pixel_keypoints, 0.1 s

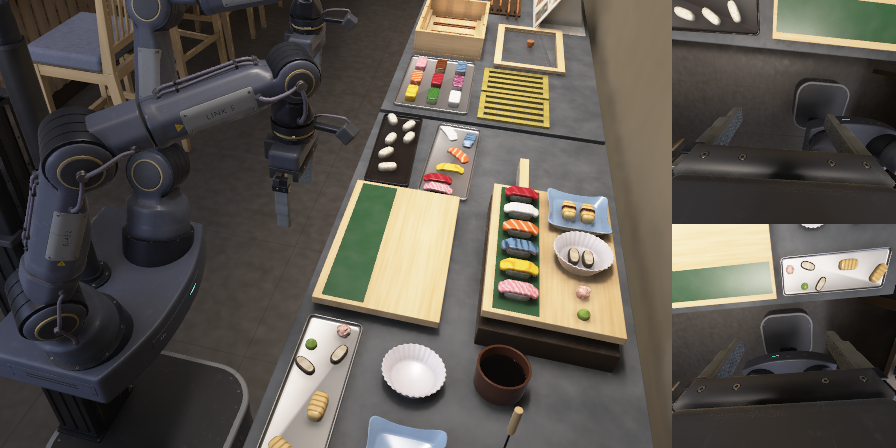R -66 -45 988, -2 76 65, -25 62 -74, 110. L -60 -301 1280, -2 76 65, -25 62 -74, 110. Base. Camera 1753, 2 -76 -65

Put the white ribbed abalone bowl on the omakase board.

R457365500470426500446495500 L471209500462311500480270500 B537548500
